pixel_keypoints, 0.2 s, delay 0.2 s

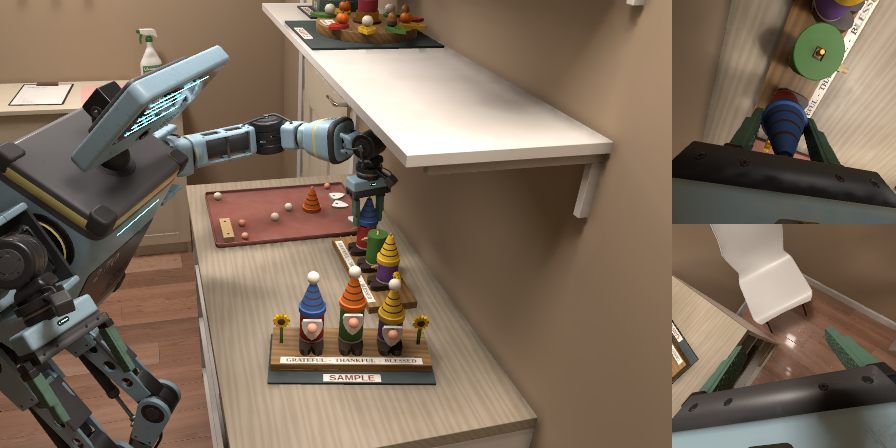R -343 233 909, 46 87 16, -48 40 -78, 110. L 85 -16 1719, 0 90 43, -89 19 -40, 57. Base. Camera 920, 5 -88 -48

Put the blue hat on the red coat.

R215636500 L534430501519488517543496484 B500500500
